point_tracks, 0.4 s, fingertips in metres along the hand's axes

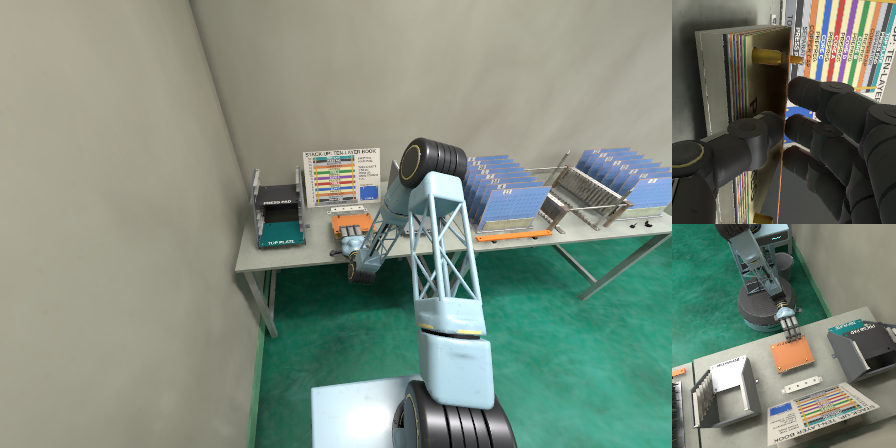R 58 39 1126, -13 -50 86, -4 -86 -51, 0, tips 0 -11 175, 30 10 178, 0 10 178, -30 10 177. Base. Head -6 43. Camera 878, 0 -73 -68
0: (352.4, 246.7, 1.023)
1: (347.5, 233.3, 1.131)
2: (347.5, 229.7, 1.121)
3 thumb: (0.000, -0.011, 0.175)
4 index: (0.030, 0.010, 0.178)
5 middle: (0.000, 0.010, 0.178)
6 ring: (-0.030, 0.010, 0.177)
base: (0.000, 0.000, 0.000)
head: (-0.110, 0.751)

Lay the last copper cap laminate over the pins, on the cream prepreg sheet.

0: (352.7, 247.0, 1.016)
1: (347.8, 234.3, 1.126)
2: (347.7, 229.8, 1.114)
3 thumb: (0.000, -0.015, 0.174)
4 index: (0.030, 0.015, 0.177)
5 middle: (0.000, 0.014, 0.177)
6 ring: (-0.030, 0.014, 0.177)
head: (-0.109, 0.752)
